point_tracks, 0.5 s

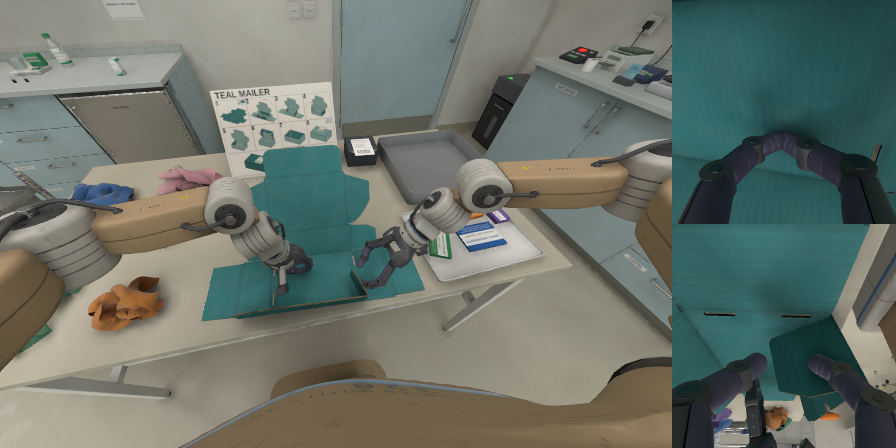R 67 115 549, -58 60 56, 14 75 -65, 34, tips 0 -22 146, 0 29 148. L -95 125 604, 20 45 87, -96 25 9, 0, tips 0 4 143, 0 -5 146. Base. Head -10 50. Camera 561, 0 -64 -77
0: (398.4, 243.4, 0.483)
1: (360.1, 260.6, 0.567)
2: (365.0, 280.1, 0.532)
3: (0.000, -0.022, 0.146)
4: (0.000, 0.029, 0.148)
10: (281.6, 254.7, 0.499)
11: (296.1, 270.2, 0.604)
12: (303.1, 268.4, 0.603)
13: (0.000, 0.004, 0.143)
14: (0.000, -0.005, 0.146)
base: (0.000, 0.000, 0.000)
head: (-0.173, 0.874)

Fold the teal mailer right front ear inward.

0: (376.3, 257.1, 0.490)
1: (343.3, 282.0, 0.560)
2: (346.8, 298.9, 0.518)
4: (0.000, 0.024, 0.147)
10: (281.7, 256.7, 0.502)
11: (295.8, 271.9, 0.607)
12: (302.9, 270.2, 0.606)
13: (0.000, -0.010, 0.135)
14: (0.000, 0.025, 0.127)
